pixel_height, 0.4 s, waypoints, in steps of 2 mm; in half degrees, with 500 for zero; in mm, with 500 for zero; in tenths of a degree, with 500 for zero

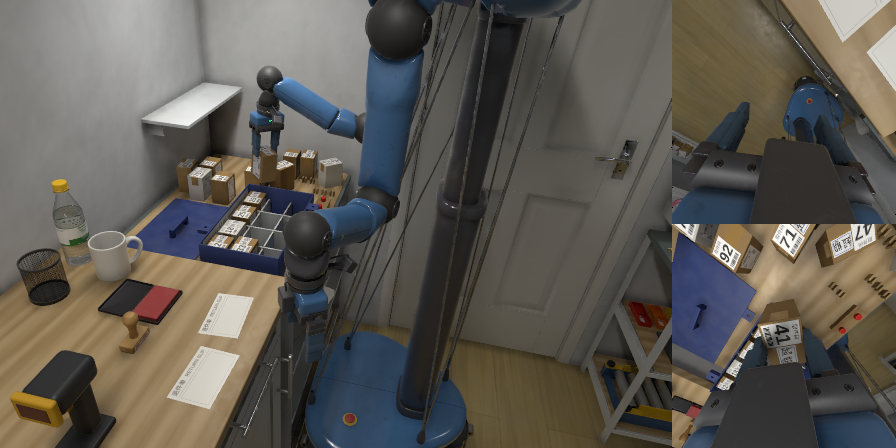R -185 603 1364, -8 100 1, 81 6 58, 52. L -19 639 624, 0 100 0, -38 0 93, 94. Base. Camera 1639, 3 53 85, 100 -6 0

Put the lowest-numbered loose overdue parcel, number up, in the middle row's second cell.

R258171517494555499497 L303334500 B500500500
